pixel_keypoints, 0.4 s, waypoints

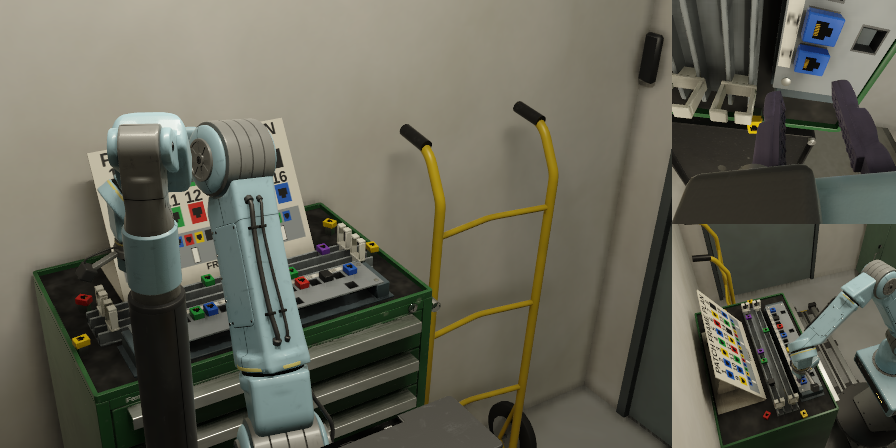R -343 127 1460, 0 89 46, 80 28 -53, 33. Base. Camera 886, 1 -89 -46

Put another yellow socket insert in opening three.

R265525487259613479289616496
